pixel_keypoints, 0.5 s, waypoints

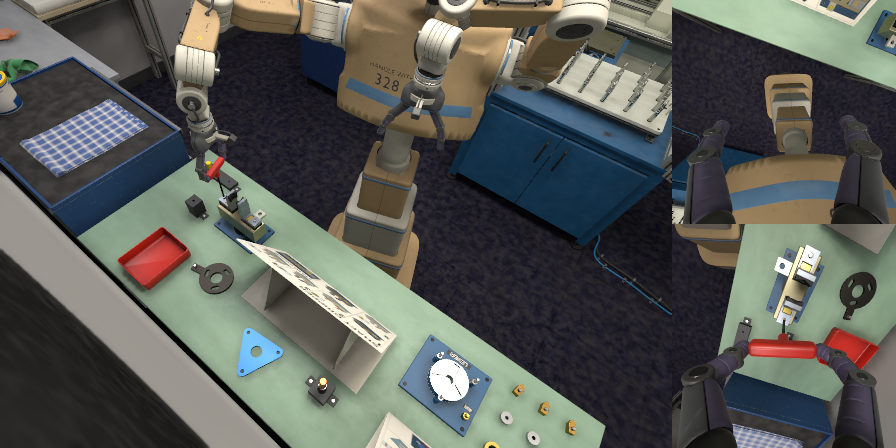R -338 -159 1005, -6 56 82, -31 77 -55, 73, tips 0 -47 146, 0 43 147. L 182 -211 878, -6 57 82, -95 -29 13, 126, tips 0 75 146, 0 -74 147. Base. Camera 1004, 6 -57 -82

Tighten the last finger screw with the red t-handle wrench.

R367361496390402487365421506t500533493i500455487 L586306499 B500500500
